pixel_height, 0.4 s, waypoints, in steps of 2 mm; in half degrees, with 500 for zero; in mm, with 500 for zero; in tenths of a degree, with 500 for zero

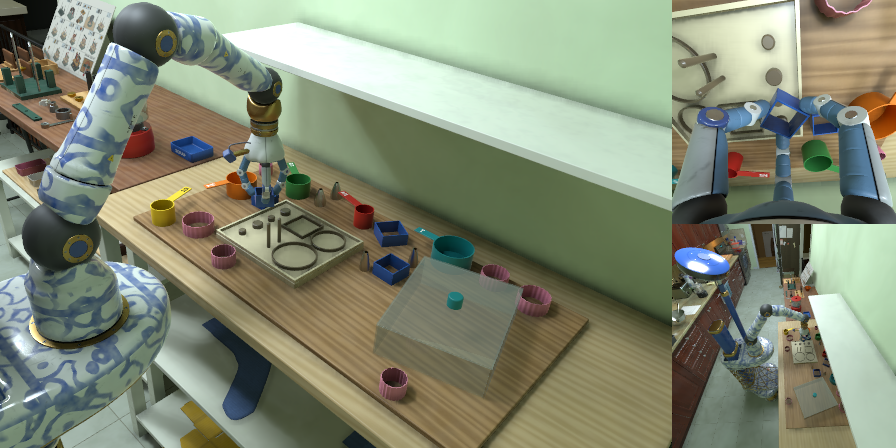R -125 625 1139, 0 100 0, -19 0 98, 40, tips 0 -26 145, 26 13 146, -26 13 146. Base. Camera 1585, 3 52 85, 100 -6 0

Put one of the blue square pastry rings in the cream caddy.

R286200475501457498485t500509497i481493492m519493492 B500500500
